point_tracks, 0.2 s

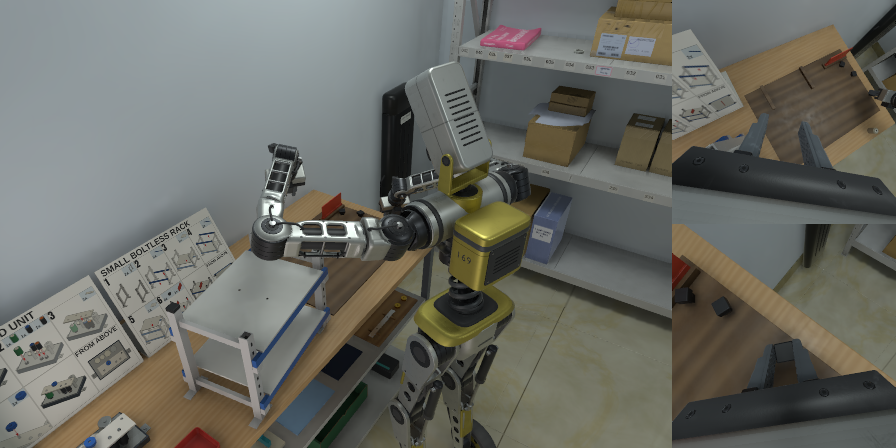R 217 -37 2011, -10 46 88, 97 -17 20, 25. L -158 -95 1524, -11 41 90, 97 -16 19, 43. Base. Camera 1943, -3 -83 -55
0: (394.8, 199.1, 1.905)
1: (383.4, 214.8, 2.007)
2: (393.8, 212.9, 2.016)
10: (284.3, 172.4, 1.416)
11: (293.7, 190.5, 1.530)
12: (273.5, 193.6, 1.518)
base: (0.000, 0.000, 0.000)

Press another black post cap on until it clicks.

0: (395.0, 193.0, 1.890)
1: (386.2, 208.6, 1.994)
2: (391.2, 207.7, 1.999)
10: (284.3, 172.4, 1.416)
11: (293.7, 190.5, 1.530)
12: (273.6, 193.6, 1.518)
